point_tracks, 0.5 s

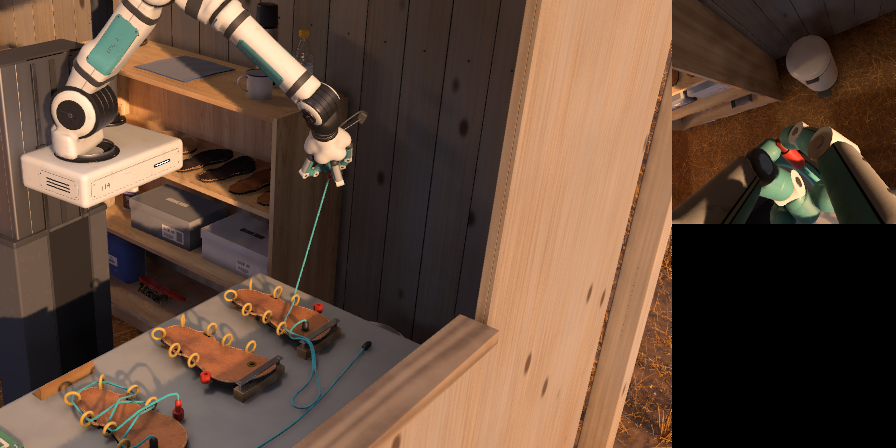R -8 -134 1929, 11 46 88, -33 85 -41, 37, tips 0 26 108, 9 -3 147, 16 22 108, -16 21 108, -10 -4 148. Base. Camera 975, 7 -90 -43
0: (325.7, 137.9, 1.824)
1: (335.6, 156.1, 1.941)
2: (327.6, 176.1, 1.917)
3: (0.000, 0.026, 0.108)
4: (0.009, -0.003, 0.147)
5: (0.016, 0.022, 0.108)
6: (-0.016, 0.021, 0.108)
7: (-0.010, -0.004, 0.148)
base: (0.000, 0.000, 0.000)

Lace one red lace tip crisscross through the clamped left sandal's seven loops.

0: (336.6, 99.6, 1.825)
1: (348.1, 117.9, 1.942)
2: (339.9, 137.7, 1.923)
3: (0.000, 0.025, 0.108)
4: (0.001, -0.003, 0.143)
5: (0.016, 0.021, 0.108)
7: (-0.001, -0.003, 0.144)
